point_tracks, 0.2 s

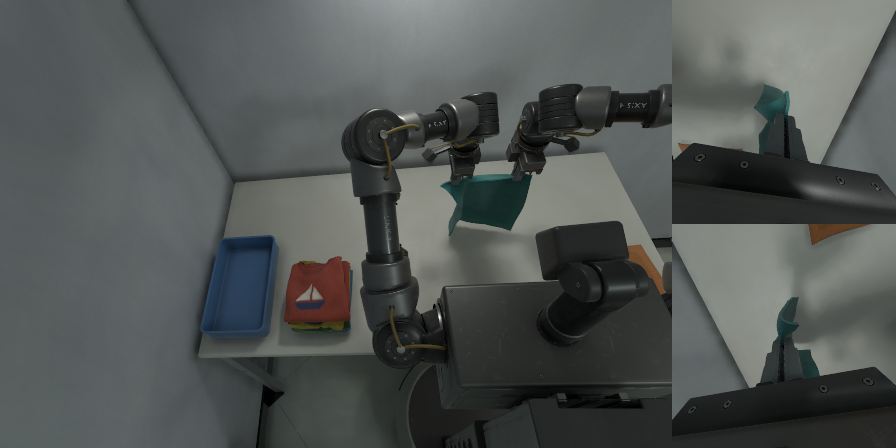R 482 -131 978, 15 48 86, -2 87 -48, 4. L 324 -123 999, 14 48 87, 2 -87 48, 3. Base. Camera 1074, -14 -55 -83
0: (530.0, 143.6, 0.874)
1: (514.9, 170.1, 0.984)
2: (516.9, 177.3, 0.972)
10: (461.1, 148.9, 0.895)
11: (453.5, 174.5, 1.005)
12: (454.6, 181.3, 0.994)
base: (0.000, 0.000, 0.000)

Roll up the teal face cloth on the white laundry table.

0: (534.3, 154.1, 0.854)
1: (518.9, 182.4, 0.961)
2: (521.1, 189.8, 0.948)
10: (462.8, 159.0, 0.876)
11: (455.5, 186.2, 0.982)
12: (456.7, 193.3, 0.969)
